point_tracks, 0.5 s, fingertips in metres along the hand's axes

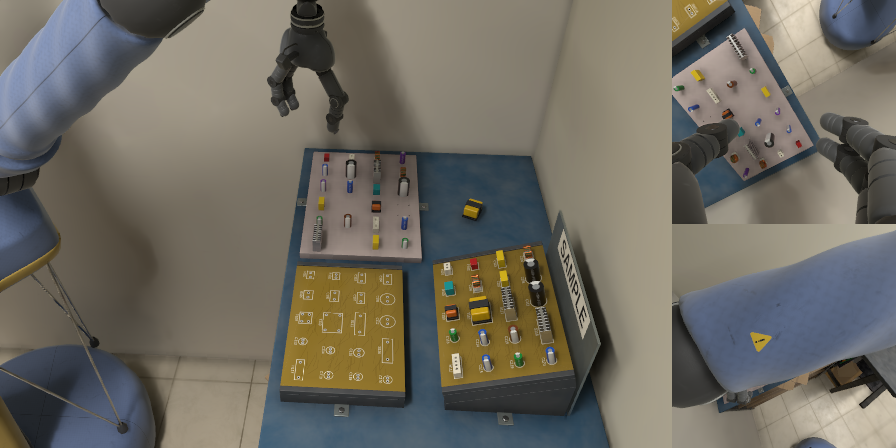R -54 -219 1310, -2 74 67, -80 -42 44, 87, tips 0 -61 177, 15 49 178, -15 49 178. Base. Camera 928, 0 -74 -67
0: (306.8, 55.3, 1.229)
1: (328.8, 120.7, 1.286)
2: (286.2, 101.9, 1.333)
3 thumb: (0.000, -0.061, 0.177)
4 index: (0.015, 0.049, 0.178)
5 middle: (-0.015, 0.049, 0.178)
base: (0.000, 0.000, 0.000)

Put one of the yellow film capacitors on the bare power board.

0: (317.8, 94.4, 1.254)
1: (330.9, 152.6, 1.321)
2: (303.4, 141.2, 1.347)
3 thumb: (0.000, -0.040, 0.177)
4 index: (0.015, 0.026, 0.178)
5 middle: (-0.015, 0.026, 0.178)
